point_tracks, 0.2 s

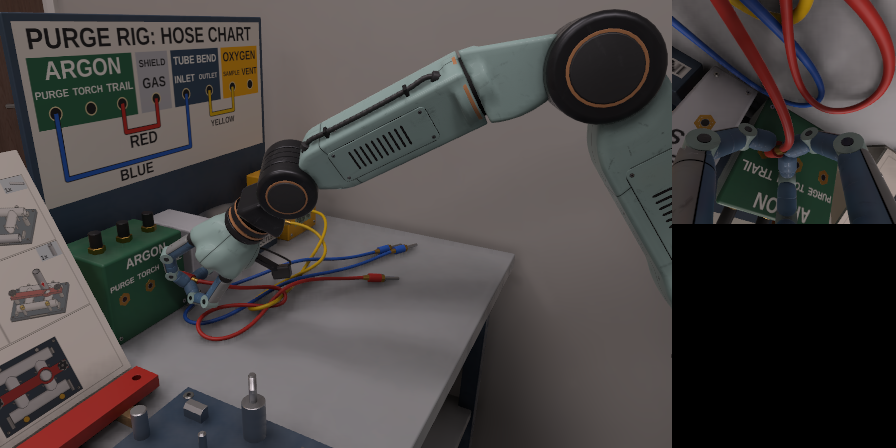R -217 89 765, -64 57 51, -39 33 -86, 5, tips 0 -17 132, 6 4 131, -5 7 130. Base. Camera 419, 2 -93 -36
0: (229.9, 238.5, 0.703)
1: (190.7, 280.7, 0.776)
2: (179.6, 288.2, 0.754)
3: (0.000, -0.017, 0.132)
4: (0.006, 0.004, 0.131)
5: (-0.005, 0.007, 0.130)
base: (0.000, 0.000, 0.000)

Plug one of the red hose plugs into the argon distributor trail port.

0: (224.2, 240.6, 0.708)
1: (183.4, 276.7, 0.784)
2: (168.8, 286.2, 0.755)
3: (0.000, 0.006, 0.115)
4: (-0.019, -0.011, 0.105)
5: (0.015, -0.009, 0.107)
